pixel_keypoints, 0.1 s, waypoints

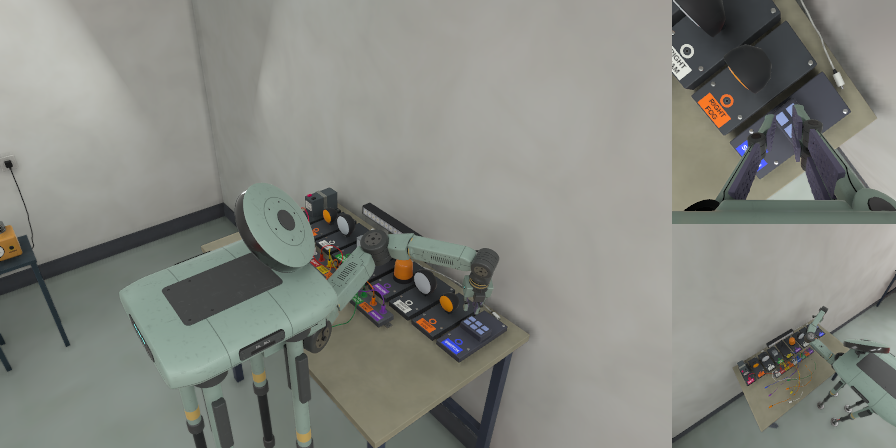R 454 276 1717, 3 65 76, 100 -1 -4, 20. Base. Camera 1301, -1 -84 -55

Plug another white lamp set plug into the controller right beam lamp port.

R646575523634614512645609517 B500499500
